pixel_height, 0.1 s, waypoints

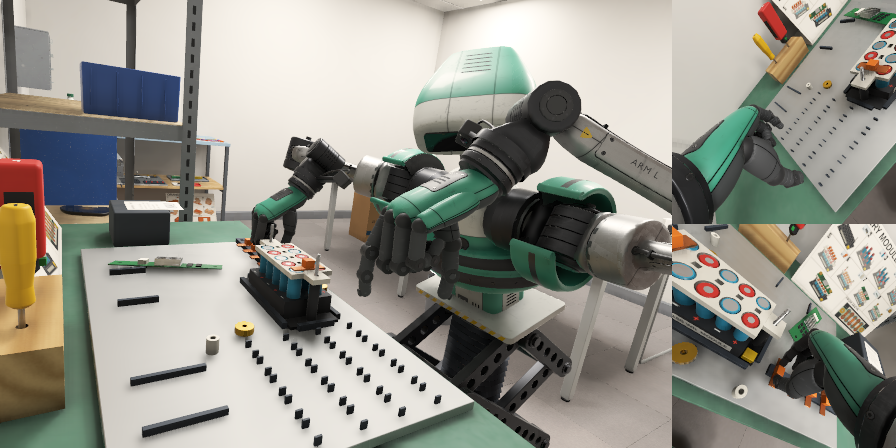R -93 272 797, 0 100 1, -85 0 -53, 6, tips 15 32 125, 15 63 125, 7 43 74, -10 40 66, -22 40 59. L 98 165 433, 0 100 -1, 98 0 21, 53, tips 16 -1 125, 15 -93 125, 6 -43 74, -10 -41 66, -22 -39 59. Base. Camera 313, 3 24 97, 99 -13 0

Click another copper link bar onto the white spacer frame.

R271254041501500500494t500505500i500495500m500500500r500500500l501500498 L406284149500500500501t500499500i500500500m500500500r500500500l500500500 B500500500
